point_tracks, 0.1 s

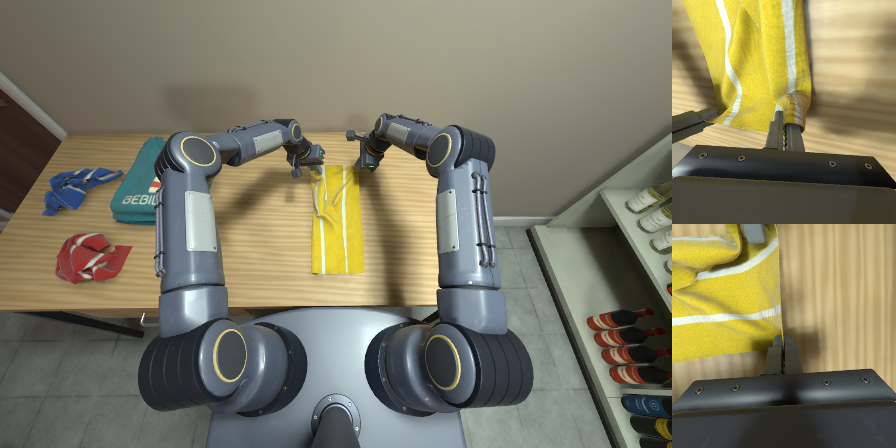R 74 -199 963, -35 30 89, 3 -94 33, 2. L -62 -186 951, 34 30 89, -93 0 36, 2. Base. Head 0 60. Camera 1591, 0 -49 -87
0: (372.0, 147.6, 0.856)
1: (356.1, 169.0, 0.959)
2: (356.1, 163.6, 0.966)
10: (301.3, 151.0, 0.844)
11: (314.1, 169.7, 0.955)
12: (319.9, 169.3, 0.947)
base: (0.000, 0.000, 0.000)
head: (-0.002, 1.052)

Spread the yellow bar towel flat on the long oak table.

0: (371.4, 146.9, 0.876)
1: (355.9, 167.3, 0.980)
2: (355.9, 162.4, 0.986)
10: (302.4, 150.6, 0.863)
11: (315.1, 168.4, 0.974)
12: (320.2, 168.0, 0.967)
head: (0.000, 1.052)
